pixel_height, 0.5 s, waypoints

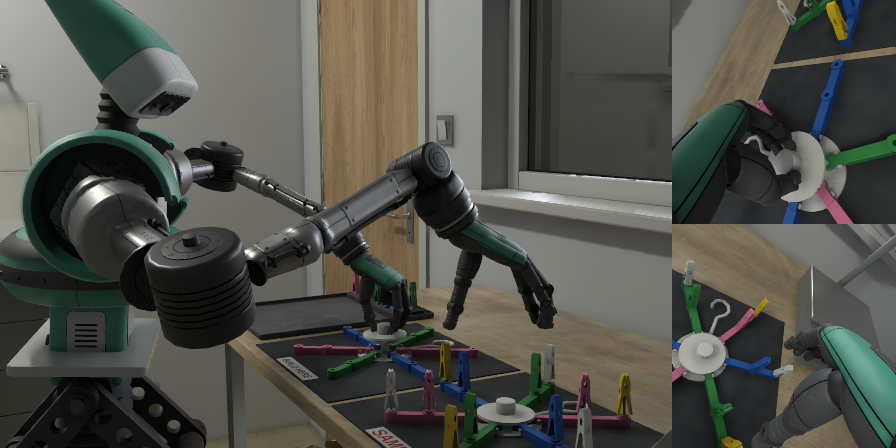R 200 254 995, 0 100 0, 99 0 14, 96, tips 15 -12 123, 21 106 124, 4 106 125, -13 107 122, -28 104 102. L 84 379 1450, 2 100 1, -93 2 37, 20, tips 15 -28 124, 24 -62 125, 6 -64 125, -10 -43 56, -22 -42 50. Base. Camera 441, 0 13 99, 100 2 0

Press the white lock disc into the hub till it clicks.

R494317187 L383333045500500499485t501489497i499506498m500504499r500500500l501501501 B500500500
